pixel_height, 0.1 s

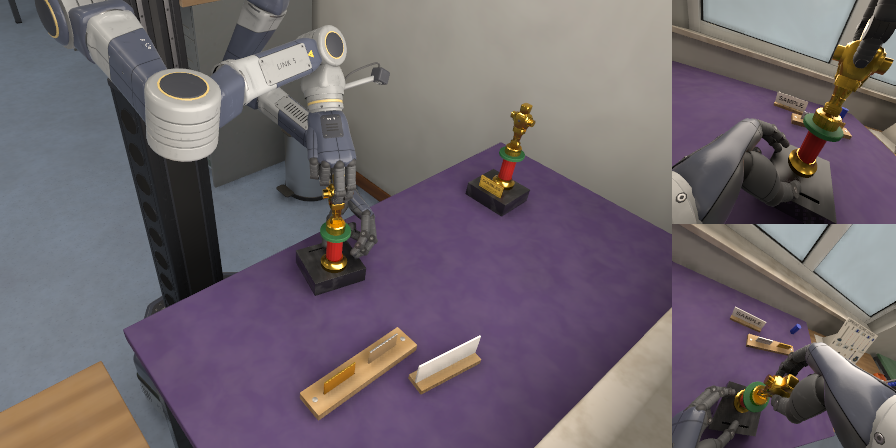R 28 556 742, 0 100 0, 22 0 -97, 23, tips 15 28 124, 24 65 125, 6 66 125, -11 43 56, -22 42 51. L 44 724 778, -33 56 -76, -87 12 47, 52, tips 15 -13 124, 24 -80 126, 6 -81 125, -10 -40 66, -21 -39 60. Base. Camera 774, 3 65 76, 100 -5 0

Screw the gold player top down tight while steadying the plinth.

R338180237500489500504t500497500i500502500m500502500r500500500l501500500 L340245049500500500502t496502500i500500500m500500500r500500500l500500500 B500500500
